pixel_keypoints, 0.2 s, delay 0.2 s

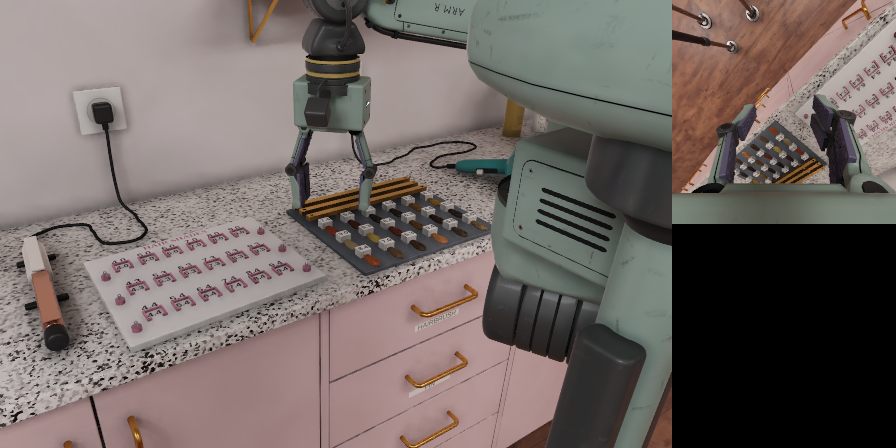R -5 -39 700, 0 89 45, -97 -11 20, 71. Base. Camera 476, 1 -89 -45

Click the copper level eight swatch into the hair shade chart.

R508346594519479577494461596 B500500500
